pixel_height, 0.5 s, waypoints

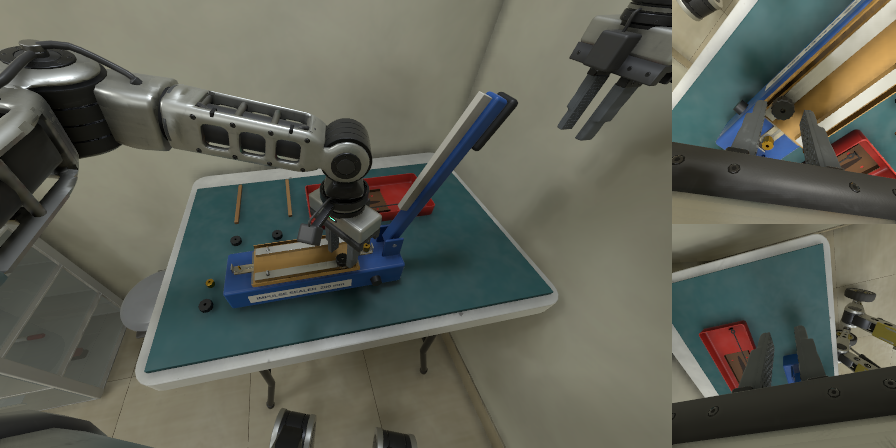R 358 173 361, 0 100 0, 19 0 -98, 24. L 12 374 279, 0 100 0, -70 0 72, 37. Base. Head 9 47. Camera 497, 0 73 68, 100 0 0

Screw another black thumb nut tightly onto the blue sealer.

R578125324 L315227135499399500500 B500500500 E499499
